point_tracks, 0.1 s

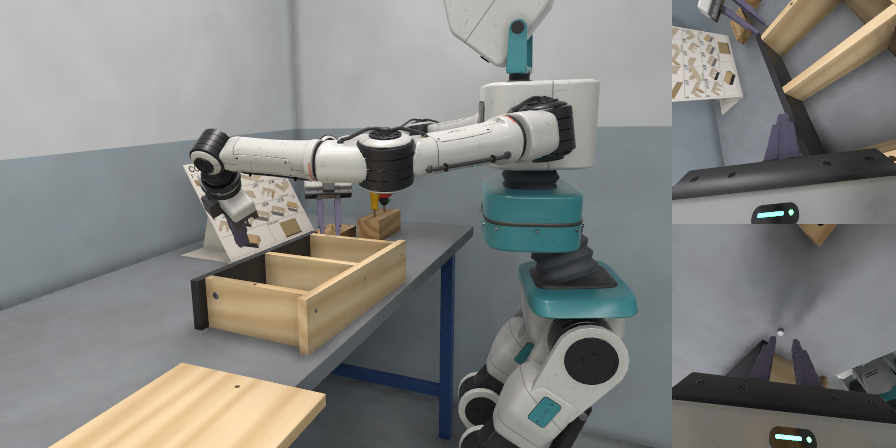R -15 39 1485, 5 97 -22, 100 -4 5, 30. L -195 31 1141, 5 60 80, 63 60 -49, 0. Base. Camera 420, -3 -98 -21
0: (327.5, 194.6, 1.512)
1: (320.2, 237.8, 1.484)
2: (338.7, 237.1, 1.487)
10: (228.6, 201.9, 1.044)
11: (243.3, 241.2, 1.136)
12: (237.9, 235.2, 1.146)
base: (0.000, 0.000, 0.000)

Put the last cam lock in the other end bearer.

0: (327.2, 194.7, 1.512)
1: (320.1, 237.9, 1.484)
2: (338.5, 237.2, 1.486)
10: (228.1, 202.2, 1.045)
11: (243.0, 241.5, 1.136)
12: (237.7, 235.5, 1.146)
base: (0.002, 0.000, 0.000)
